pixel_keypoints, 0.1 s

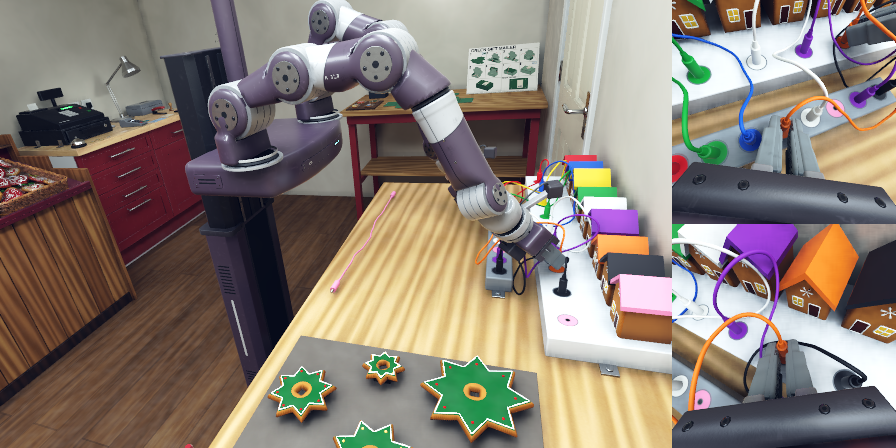R 412 64 787, 76 48 44, 26 39 -88, 12. L 370 -9 967, 53 83 -20, -76 35 -55, 11. Base. Camera 1359, -11 -90 -43

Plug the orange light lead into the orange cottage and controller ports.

R678515511709558504716565517 L627438505653502511658498505
